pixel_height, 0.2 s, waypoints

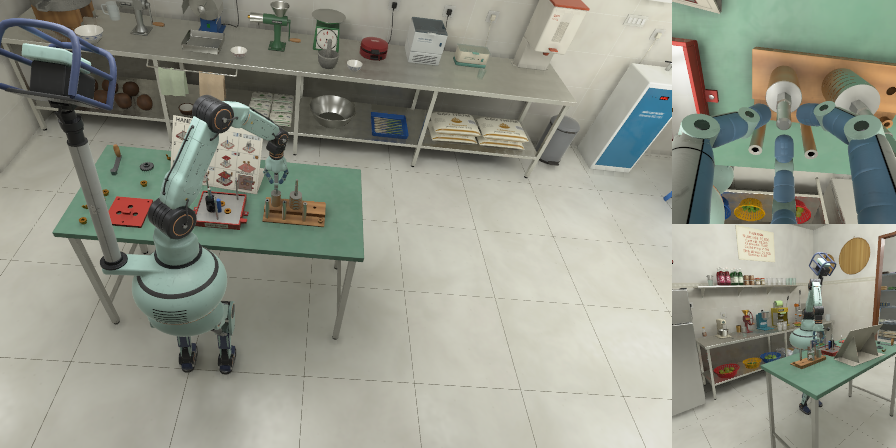R -121 1278 1418, 0 100 0, 91 0 -41, 26, tips 0 -21 146, 18 11 147, -18 10 147. Base. Camera 1437, 8 73 68, 99 -11 0

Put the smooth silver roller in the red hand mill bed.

R275184144500500500490t500505500i496497500m505497500 B500500500
